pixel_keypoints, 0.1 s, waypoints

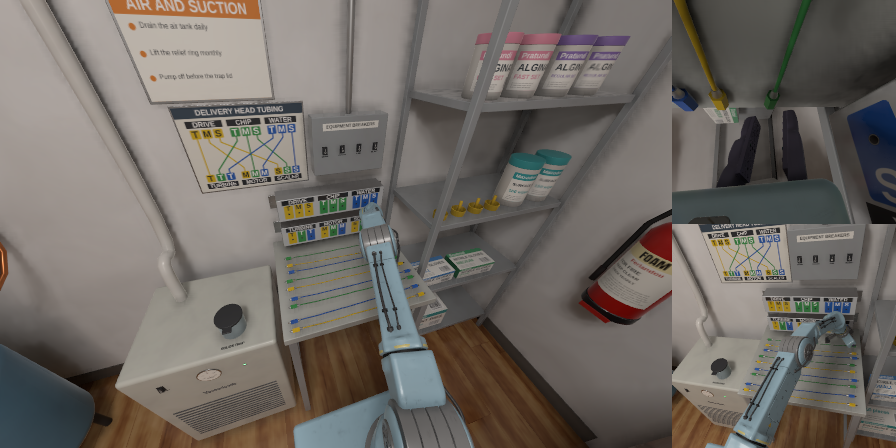R 224 49 1103, 39 47 79, -68 -44 59, 26. Camera 736, 0 -81 -59

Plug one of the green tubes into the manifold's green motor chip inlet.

R539499520550521512540512521
